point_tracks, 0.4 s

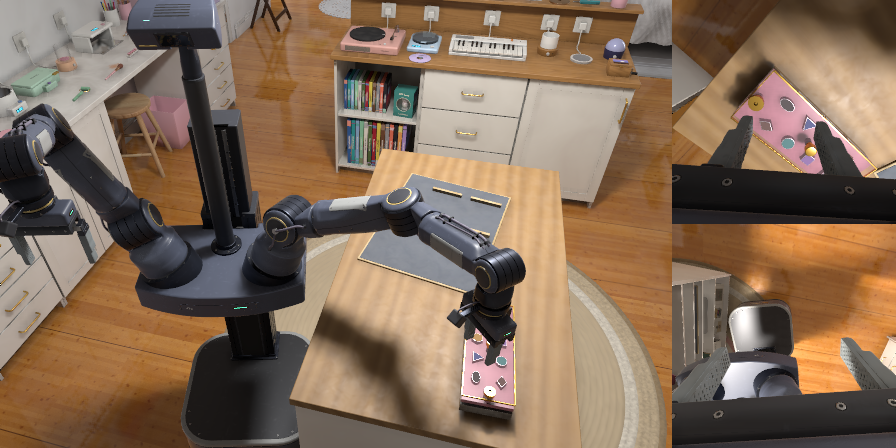R -524 62 1020, 1 76 65, -100 2 0, 110. L 297 253 1108, 2 76 65, -43 -58 69, 60. Base. Camera 1983, -1 -76 -65
0: (35.6, 206.1, 0.942)
1: (93.7, 254.7, 1.020)
2: (25.1, 256.3, 1.019)
10: (488.7, 307.3, 1.030)
11: (467.1, 331.4, 1.135)
12: (491.0, 360.3, 1.080)
base: (0.000, 0.000, 0.000)

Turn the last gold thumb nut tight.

done
